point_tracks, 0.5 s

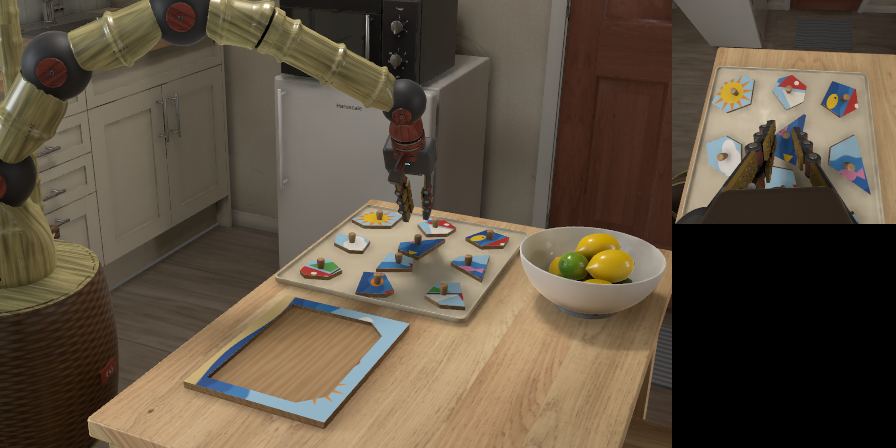R 163 -30 1779, 15 68 72, 94 13 -32, 26. Base. Camera 743, 0 -92 -38
0: (410.4, 164.8, 1.693)
1: (404.9, 206.5, 1.786)
2: (426.8, 209.3, 1.772)
base: (0.000, 0.000, 0.000)

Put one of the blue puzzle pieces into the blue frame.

0: (410.3, 175.3, 1.700)
1: (404.9, 216.2, 1.794)
2: (426.6, 219.2, 1.779)
